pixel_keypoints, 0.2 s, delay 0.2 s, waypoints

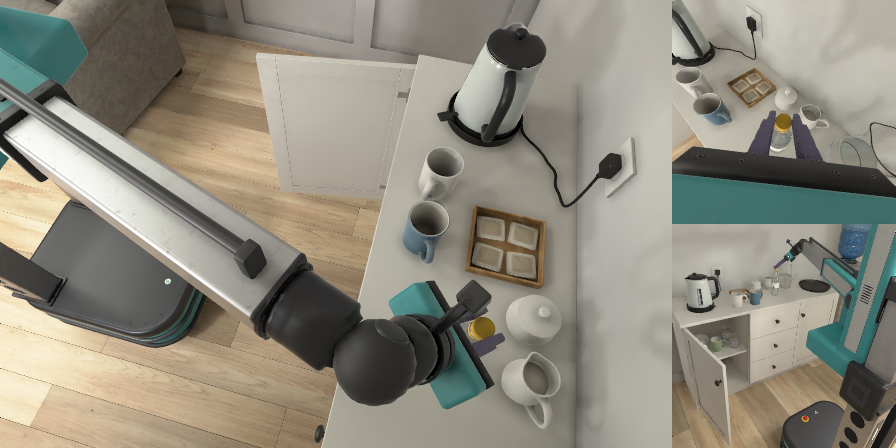R 205 141 585, 64 7 77, 41 81 -42, 31. Camera 1612, 2 -46 -89

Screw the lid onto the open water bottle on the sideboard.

R618662495638633503654673510
